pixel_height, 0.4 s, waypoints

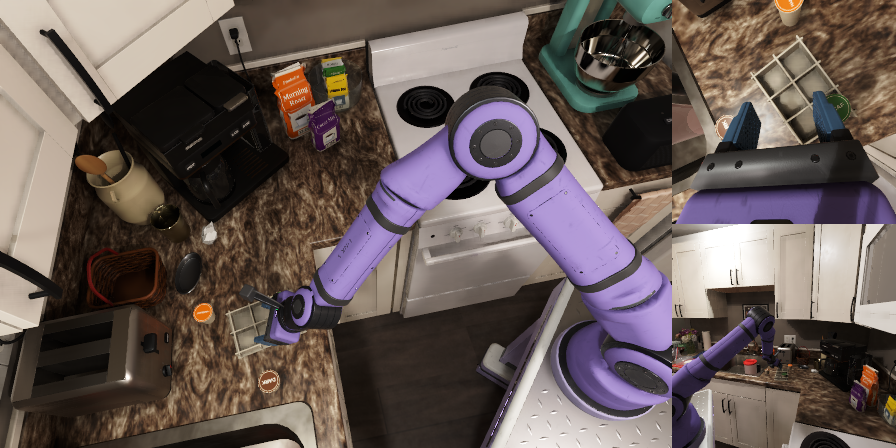R -221 852 259, -66 75 9, 12 0 99, 66. Camera 950, -7 86 51, 100 8 0

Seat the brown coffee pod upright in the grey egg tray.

R260375083500484500500
